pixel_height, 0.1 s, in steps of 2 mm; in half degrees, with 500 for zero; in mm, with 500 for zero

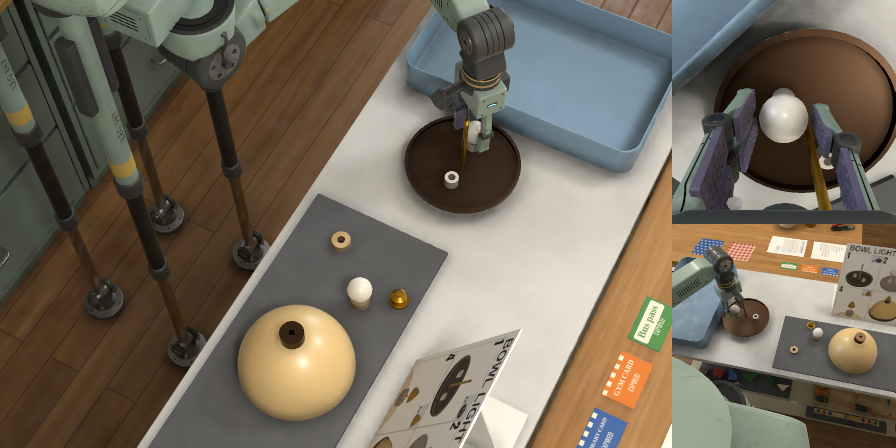R 181 1562 1122, 0 100 -1, 40 -1 -92, 48. Camera 2452, -3 86 52, 100 4 0

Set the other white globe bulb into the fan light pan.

R474129446500500500502
